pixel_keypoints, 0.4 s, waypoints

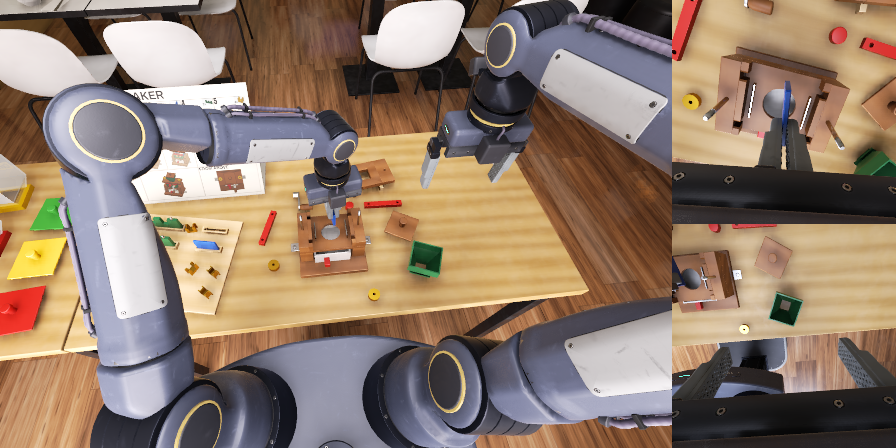R 211 -80 526, 0 54 84, 99 -9 6, 110. L -7 -27 712, 0 53 85, 96 -22 14, 4. Base. Camera 733, 0 -54 -84

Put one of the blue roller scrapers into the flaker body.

R652342500585433500659424500 L515444505516493502509494505
